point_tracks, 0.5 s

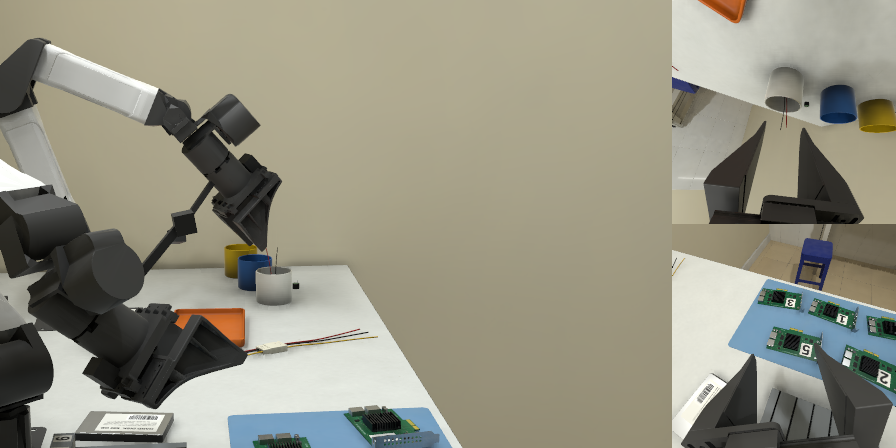R -123 134 1175, 70 56 44, 55 -4 -83, 75. L -134 29 1830, 59 66 46, -48 -17 86, 45. Camera 478, 1 -98 -19
0: (128.3, 289.2, 1.122)
1: (197.5, 348.0, 1.214)
2: (239.5, 353.4, 1.135)
10: (205.6, 191.3, 1.775)
11: (244.8, 237.3, 1.858)
12: (261.3, 244.6, 1.802)

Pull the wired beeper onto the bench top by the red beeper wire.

10: (221.8, 205.3, 1.793)
11: (262.3, 251.3, 1.867)
12: (273.3, 256.5, 1.831)
